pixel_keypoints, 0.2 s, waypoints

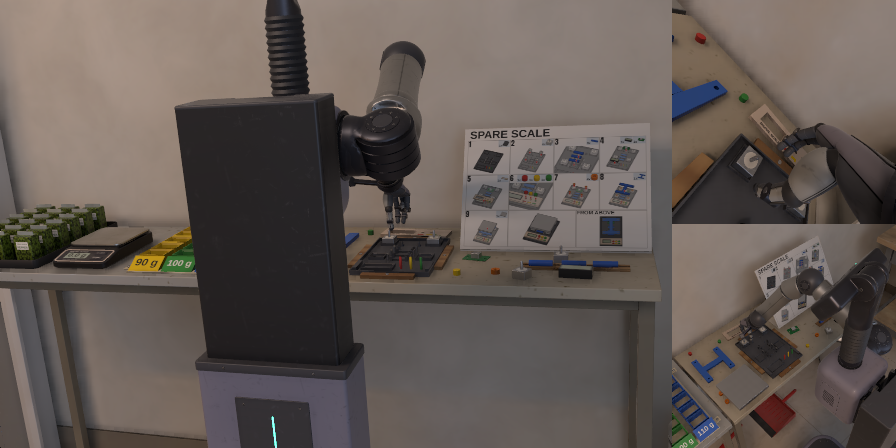R 147 -4 1913, 8 96 25, 43 -26 86, 48, tips 13 9 105, 20 69 106, 5 70 105, -8 34 52. Base. Camera 550, -8 -96 -25

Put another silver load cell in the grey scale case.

R578415480571494481589483480t500499500i500500500m500500500r500500503 B500500500
